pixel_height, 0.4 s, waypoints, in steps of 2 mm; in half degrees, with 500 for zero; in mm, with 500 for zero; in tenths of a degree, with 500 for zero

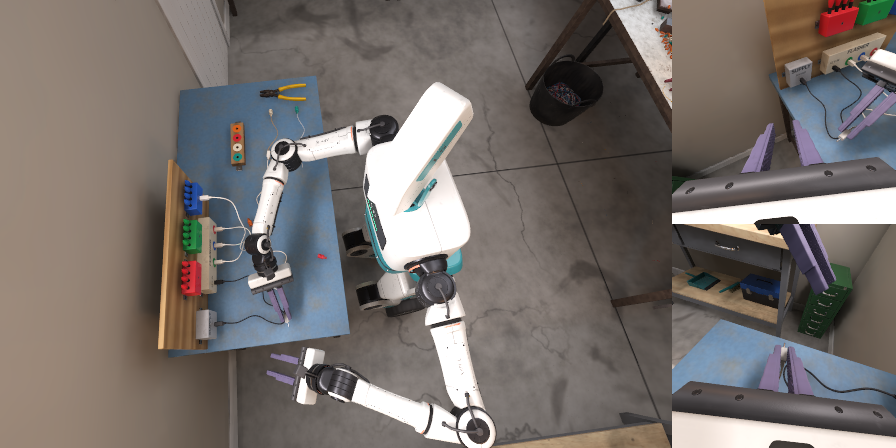R -179 1126 107, 25 63 -73, -95 0 -32, 12. L -192 1054 -35, -75 64 15, 19 0 98, 34. Base. Camera 1949, -1 94 35, 100 2 0

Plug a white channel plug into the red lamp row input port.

R264304463488534498488 L273364448 B500500500
